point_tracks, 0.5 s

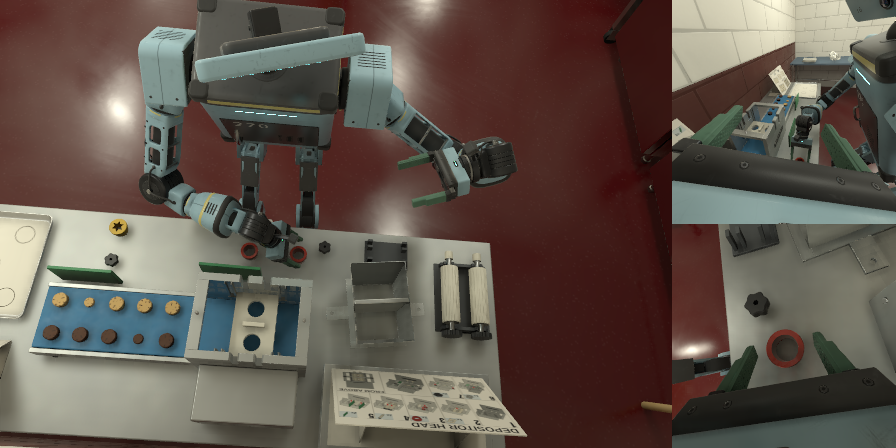R -120 87 1551, 52 37 77, -6 91 -41, 78. L 168 -93 1135, -97 25 1, -18 -75 63, 110. Base. Camera 1506, 7 -40 -91
0: (272.5, 237.5, 1.459)
1: (297.6, 236.6, 1.571)
2: (294.8, 266.1, 1.531)
10: (460.3, 168.9, 1.133)
11: (401.2, 162.6, 1.176)
12: (417.1, 202.9, 1.094)
base: (0.000, 0.000, 0.000)

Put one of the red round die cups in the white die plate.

0: (274.3, 238.9, 1.466)
1: (298.5, 243.6, 1.571)
2: (297.0, 261.0, 1.547)
10: (460.3, 168.9, 1.133)
11: (401.3, 162.6, 1.176)
12: (417.1, 202.9, 1.094)
